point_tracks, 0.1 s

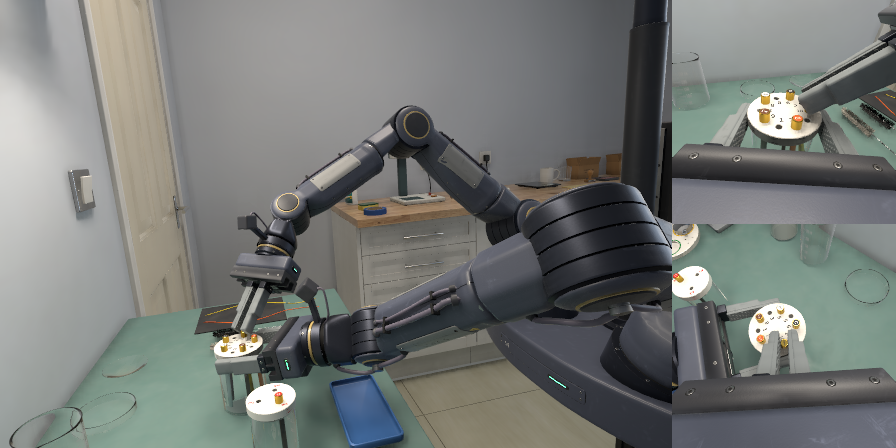R -150 164 640, -29 82 -50, -88 -2 47, 9. L -155 202 620, -95 19 26, 22 -20 95, 74. Camera 391, -8 -98 -19
0: (270.0, 259.6, 0.699)
1: (249.7, 324.7, 0.633)
2: (236.1, 322.2, 0.646)
10: (307.3, 342.5, 0.589)
11: (249.6, 336.6, 0.665)
12: (221.8, 367.3, 0.575)

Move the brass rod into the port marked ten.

0: (269.9, 261.4, 0.699)
1: (252.6, 327.5, 0.631)
2: (233.8, 323.9, 0.649)
10: (307.9, 344.8, 0.590)
11: (249.1, 340.7, 0.661)
12: (224.4, 368.5, 0.581)
